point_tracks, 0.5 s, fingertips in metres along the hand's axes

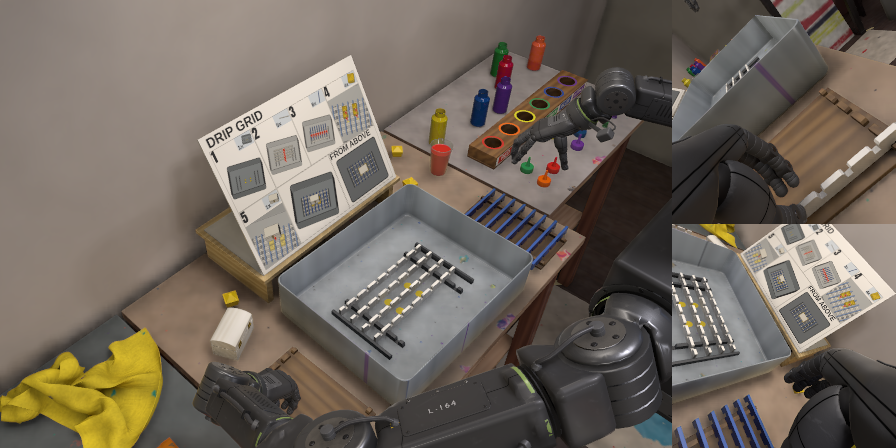R 419 -127 1303, 0 72 70, -97 -17 18, 81, tips 13 -10 103, 18 89 104, 3 90 105, -11 90 102, -24 88 86. L -95 328 1106, 0 71 70, -67 52 -53, 14, tips 12 -26 105, 20 -52 105, 5 -53 105, -8 -34 56, -18 -33 50. Base. Camera 1060, 0 -71 -70
0: (552.8, 112.2, 1.219)
1: (564.2, 165.0, 1.294)
2: (513.9, 157.5, 1.312)
3 thumb: (0.013, -0.010, 0.103)
4 index: (0.018, 0.089, 0.104)
5 middle: (0.003, 0.090, 0.105)
6 ring: (-0.011, 0.090, 0.102)
7 little: (-0.024, 0.088, 0.086)
10: (276.2, 373.5, 1.022)
11: (273.7, 417.8, 1.097)
12: (287.6, 404.8, 1.115)
13 thumb: (0.012, -0.026, 0.105)
14 index: (0.020, -0.052, 0.105)
15 middle: (0.005, -0.053, 0.105)
16 ring: (-0.008, -0.034, 0.056)
17 little: (-0.018, -0.033, 0.050)
base: (0.000, 0.000, 0.000)

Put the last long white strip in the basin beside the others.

0: (552.7, 112.3, 1.219)
1: (564.1, 165.0, 1.294)
2: (513.9, 157.5, 1.312)
10: (277.8, 381.3, 1.039)
11: (275.2, 424.3, 1.114)
12: (288.8, 411.4, 1.132)
16 ring: (-0.009, -0.034, 0.055)
17 little: (-0.018, -0.032, 0.050)
